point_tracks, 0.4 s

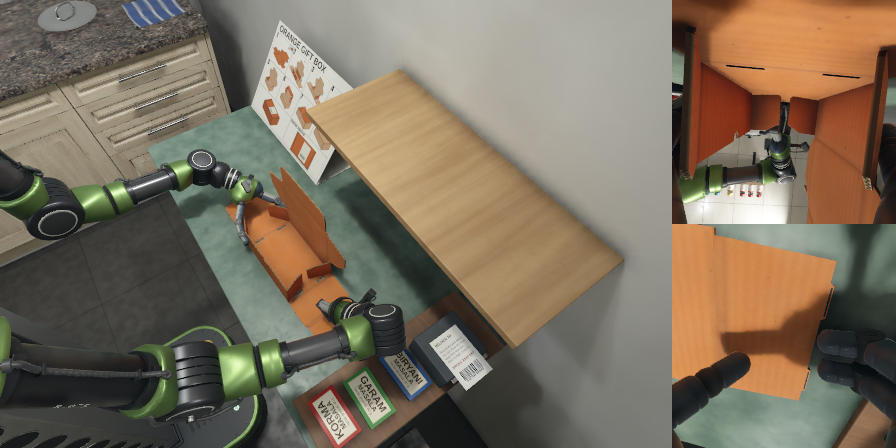R 10 251 918, -12 45 89, 76 62 -21, 46, tips 0 -32 130, 12 31 131, -12 31 131. L -184 9 1031, 51 86 -2, 82 -48 32, 126, tips 0 80 143, 12 -69 147, -12 -68 145. Base. Camera 925, 1 -53 -85
0: (346.6, 315.8, 0.811)
1: (329.0, 318.3, 0.924)
2: (349.8, 336.7, 0.911)
3: (0.000, -0.032, 0.130)
4: (0.012, 0.031, 0.131)
5: (-0.012, 0.031, 0.131)
10: (244.0, 188.2, 1.033)
11: (289.8, 213.4, 1.054)
12: (242.5, 239.7, 1.008)
13: (0.000, 0.080, 0.143)
14: (0.012, -0.069, 0.147)
15: (-0.012, -0.068, 0.145)
base: (0.000, 0.000, 0.000)

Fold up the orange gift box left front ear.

0: (340.7, 314.8, 0.813)
1: (324.3, 316.9, 0.927)
2: (344.4, 336.1, 0.912)
3: (0.000, -0.032, 0.129)
10: (243.0, 185.6, 1.041)
11: (286.2, 212.5, 1.059)
12: (241.9, 235.7, 1.017)
13: (0.000, 0.066, 0.148)
14: (0.012, -0.049, 0.150)
15: (-0.012, -0.058, 0.148)
